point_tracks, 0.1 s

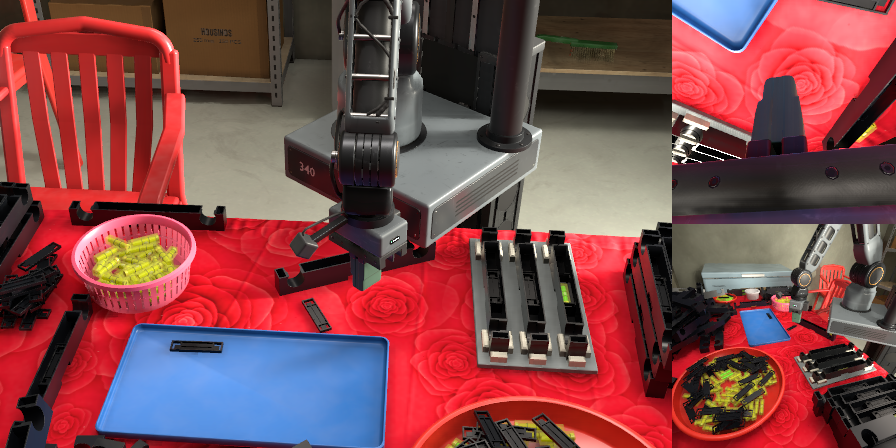R 42 71 1226, 1 82 58, -70 -41 59, 0. Base. Camera 866, 0 -81 -58
0: (366.9, 202.4, 1.157)
1: (371.2, 278.4, 1.220)
2: (360.7, 272.0, 1.232)
base: (0.000, 0.000, 0.000)

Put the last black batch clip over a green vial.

0: (325.3, 207.9, 1.148)
1: (329.9, 284.8, 1.211)
2: (321.6, 277.1, 1.224)
